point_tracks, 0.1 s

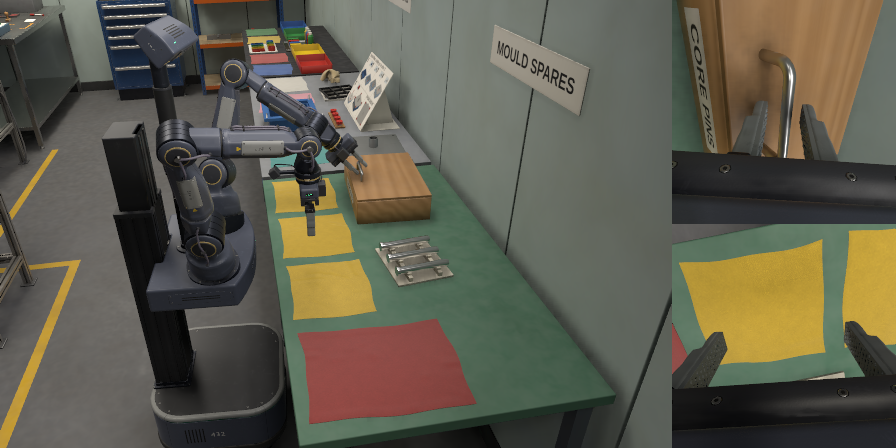R -71 -11 1498, 2 86 51, -10 -51 86, 110. L 85 -200 1951, 69 59 42, 72 -63 -29, 30. Base. Camera 948, -2 -86 -51
0: (307.1, 179.3, 1.437)
1: (310.4, 231.5, 1.442)
2: (307.6, 207.6, 1.554)
10: (335.7, 144.5, 1.900)
11: (364.2, 161.8, 1.943)
12: (353.9, 171.1, 1.958)
base: (0.000, 0.000, 0.000)

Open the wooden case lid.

0: (307.0, 179.3, 1.437)
1: (310.3, 231.5, 1.442)
2: (307.6, 207.6, 1.554)
10: (337.5, 146.2, 1.904)
11: (365.9, 163.4, 1.948)
12: (355.6, 172.7, 1.962)
